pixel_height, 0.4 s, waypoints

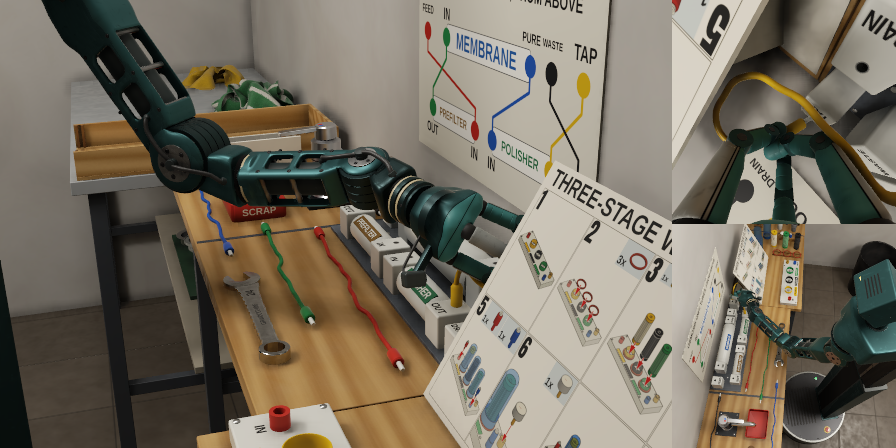R 222 419 961, 85 46 -26, 9 36 93, 7, tips 0 -6 153, -13 -7 128, -12 7 153. Base. Camera 538, -1 34 94, 100 3 0

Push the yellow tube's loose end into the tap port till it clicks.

R536268119500500500501t500522486i501500501m516491489 B500500500
